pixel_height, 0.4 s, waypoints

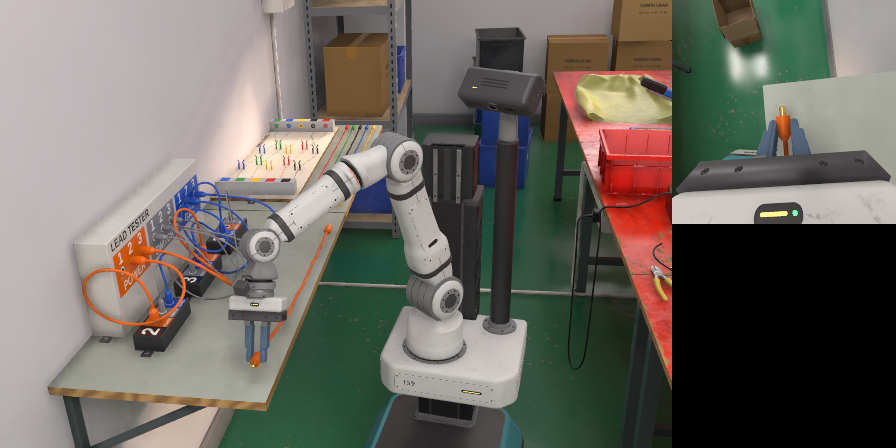R -205 845 1262, -7 91 -41, -98 1 19, 17. Base. Camera 897, -2 41 91, 100 5 0

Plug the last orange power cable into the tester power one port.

R248305152500539500483 B500500500
